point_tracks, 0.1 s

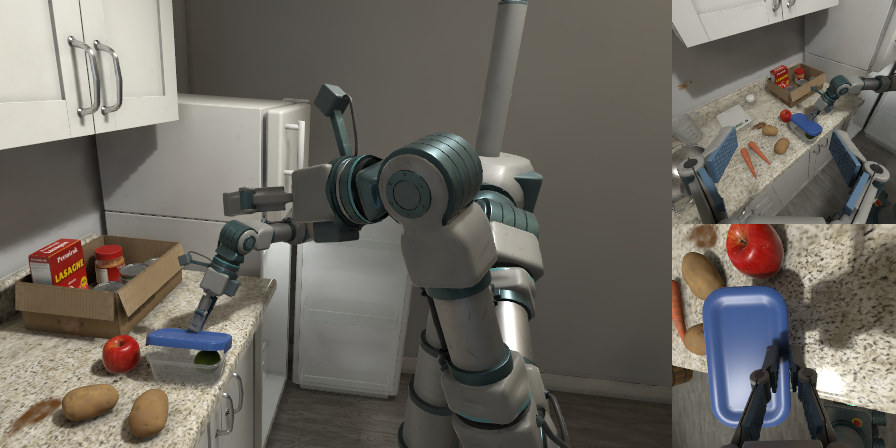R -315 229 941, -42 91 -4, 3 6 100, 11. L -81 -23 487, -72 6 69, 69 -5 73, 96. Base. Camera 1532, 6 -95 -32
0: (219.3, 275.3, 0.946)
1: (194.0, 324.6, 0.925)
2: (198.9, 322.2, 0.956)
10: (340.9, 192.4, 0.405)
11: (302.8, 202.8, 0.529)
12: (222.8, 203.8, 0.445)
base: (0.000, 0.000, 0.000)

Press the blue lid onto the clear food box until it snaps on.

0: (218.4, 276.8, 0.939)
1: (193.7, 326.1, 0.923)
2: (196.9, 324.5, 0.943)
10: (340.9, 192.4, 0.405)
11: (302.8, 202.8, 0.529)
12: (222.8, 203.7, 0.445)
